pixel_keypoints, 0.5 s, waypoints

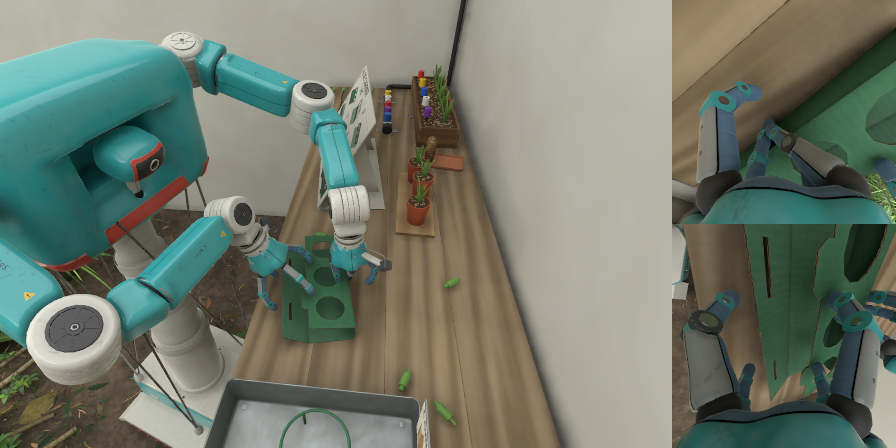R -96 124 800, 45 65 61, 69 17 -70, 113, tips 0 -64 123, 62 0 123, 0 62 124, -64 0 123. L 32 128 822, 4 76 64, 10 64 -76, 0, tips 0 -19 114, 40 0 123, 0 -25 132, -19 0 131. Camera 656, -1 -76 -65

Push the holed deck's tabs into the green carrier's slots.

R423537503441575498474598509t500510500i492500500m500492499r509500500 L513529507515592507514581507t500496497i500500500m500504500r506500499
